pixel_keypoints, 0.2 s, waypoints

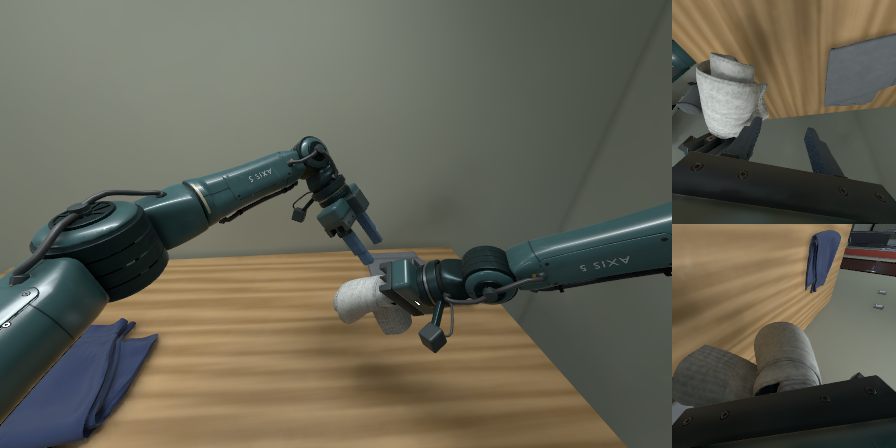R 44 134 459, -77 32 56, -63 -54 -56, 4. L 69 46 503, 58 78 24, 37 -51 78, 60. Base. Head -5 28. Camera 1349, 0 -89 -46

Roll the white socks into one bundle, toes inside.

R587591500526611497521606503 L494455493535510501522549486 B500500500
